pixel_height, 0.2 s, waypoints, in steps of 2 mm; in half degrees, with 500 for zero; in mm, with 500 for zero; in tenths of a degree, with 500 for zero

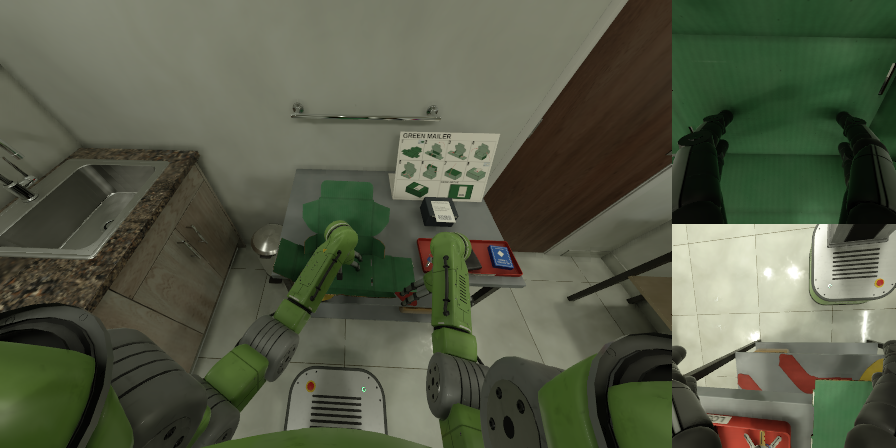R 324 737 252, 12 97 -21, -99 13 4, 126, tips 19 -101 127, 18 102 128, -18 101 129, -18 -103 129. L 17 760 402, 2 98 20, -100 0 8, 114, tips 20 65 149, 18 -65 150, -18 -74 147, -18 74 147. Base. Camera 1583, 0 79 61, 100 0 0

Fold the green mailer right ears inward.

R434300423t500499500i500500501m500502499 L339263408501500500485t499498500i500508502m500500500r500500500 B500500500
